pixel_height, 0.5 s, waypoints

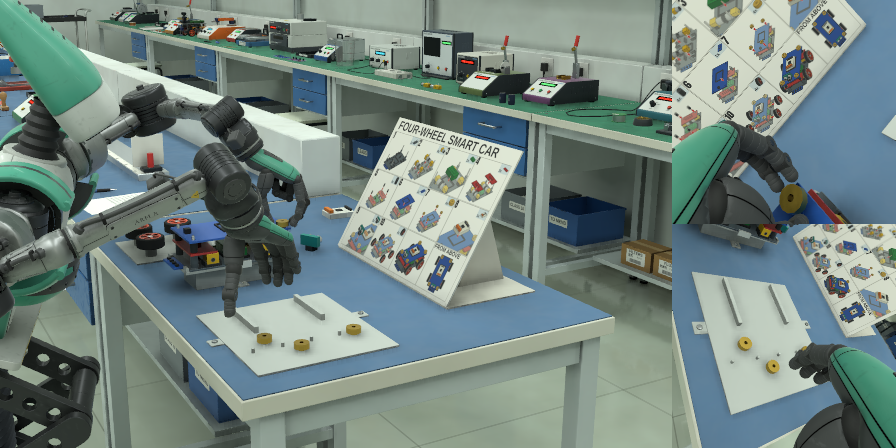R -121 445 1231, 0 100 0, 34 0 94, 96, tips 15 -21 118, 21 114 119, 4 115 121, -12 116 117, -27 111 98. L -107 470 1723, -1 100 0, -99 -1 -15, 28, tips 16 -26 124, 24 -69 126, 6 -68 125, -10 -40 57, -22 -41 52. Base. Camera 583, 0 27 96, 100 1 0

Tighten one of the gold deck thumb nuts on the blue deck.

R250294138t500501500i499500500m500500500r500500500l500502498 L281218113501461499502t499501500i500500500m500499500r500500508l501502506 B500500500
